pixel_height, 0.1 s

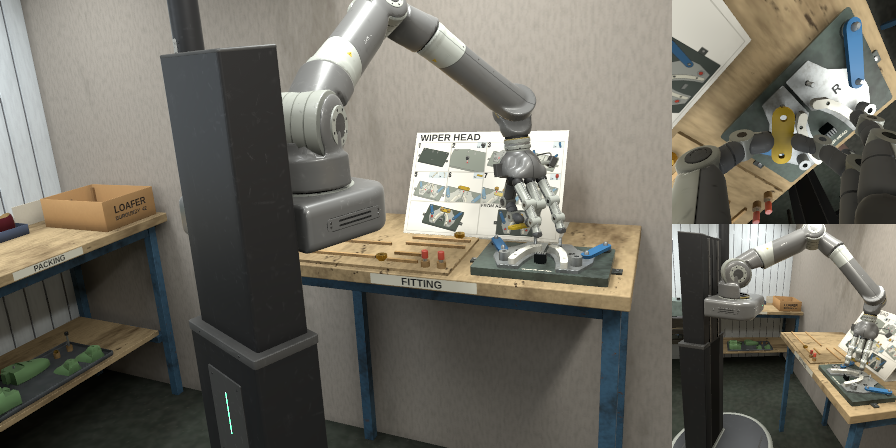R 413 438 1403, 4 99 -16, 27 -17 -95, 20, tips 0 -24 158, 30 94 176, 0 19 161, -30 95 176. Base. Camera 523, -2 27 96, 100 9 0

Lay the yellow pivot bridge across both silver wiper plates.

R530223085500531500486t500512495i500500500m500481490r500500500 B500500500
